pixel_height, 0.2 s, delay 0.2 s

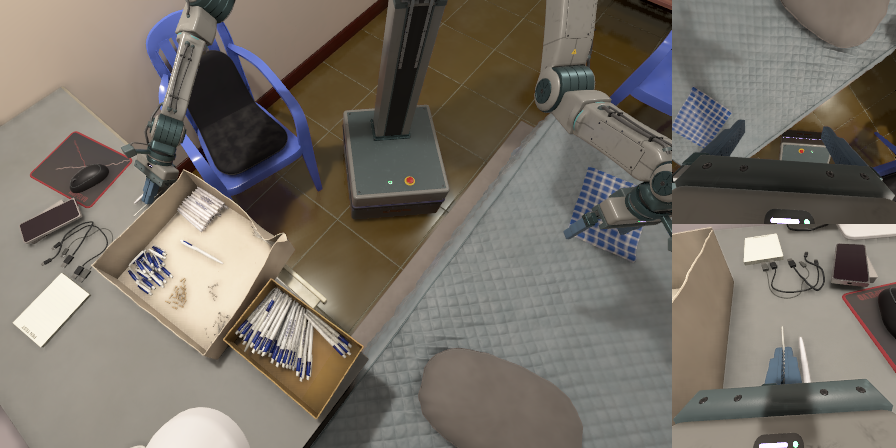R -536 834 447, -46 66 -60, -79 0 61, 2. L 560 686 282, 0 100 0, -100 0 -8, 110. Camera 850, -1 92 40, 100 1 0

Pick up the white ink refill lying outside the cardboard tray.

R134193071498495503498 L576233160499501514460
